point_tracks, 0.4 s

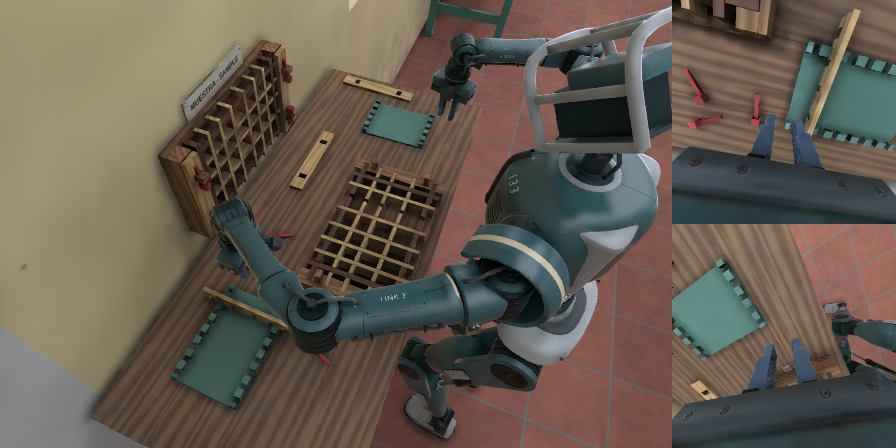R 322 -323 1307, -1 58 81, 79 50 -35, 22. L -210 105 1059, 0 58 81, -40 74 -53, 23. Base. Camera 1039, 1 -59 -81
0: (454.6, 77.8, 1.210)
1: (439.0, 109.6, 1.315)
2: (451.7, 115.6, 1.300)
10: (237.4, 239.5, 0.962)
11: (241.5, 274.8, 1.048)
12: (250.8, 260.3, 1.071)
base: (0.000, 0.000, 0.000)

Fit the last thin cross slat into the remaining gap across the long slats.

0: (454.5, 77.8, 1.210)
1: (438.9, 109.6, 1.315)
2: (451.6, 115.6, 1.300)
10: (212.7, 263.4, 0.961)
11: (218.2, 296.8, 1.047)
12: (228.1, 281.9, 1.070)
